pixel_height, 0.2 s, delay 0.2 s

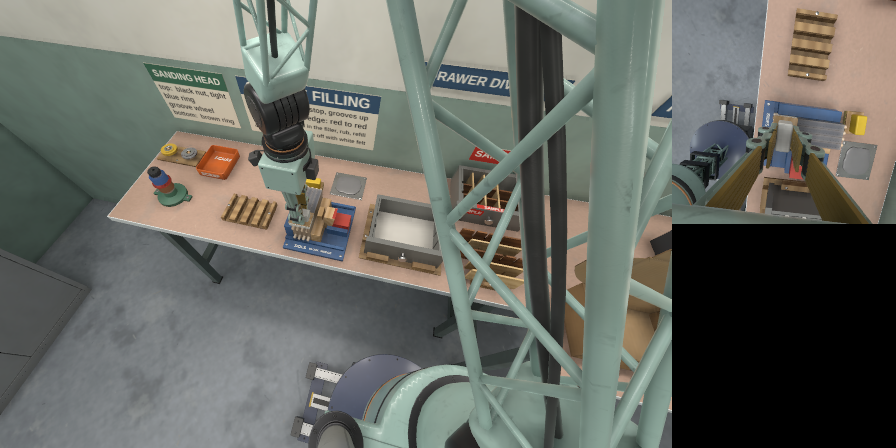R -100 627 427, 0 100 1, 24 -1 97, 24. Camera 761, 0 85 53, 100 0 0

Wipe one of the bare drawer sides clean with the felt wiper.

R299212130497500501487
